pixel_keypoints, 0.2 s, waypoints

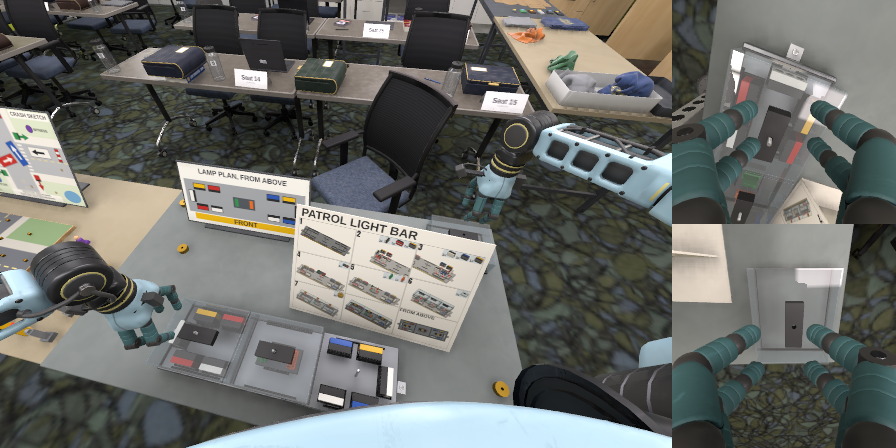R 356 -35 637, -2 62 79, 23 -76 61, 37, tips 19 -27 131, 19 26 131, -19 26 131, -19 -26 131. L -358 201 514, 0 61 79, -14 -78 60, 42, tips 19 29 131, 19 -29 131, -19 -30 131, -19 30 131. Base. Camera 1532, 0 -61 -79

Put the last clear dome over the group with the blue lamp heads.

R653453609633510598632487593i500500500r500500500 L289611501332619504322670496t500500500i500500500m500501500r500500500 B500500500
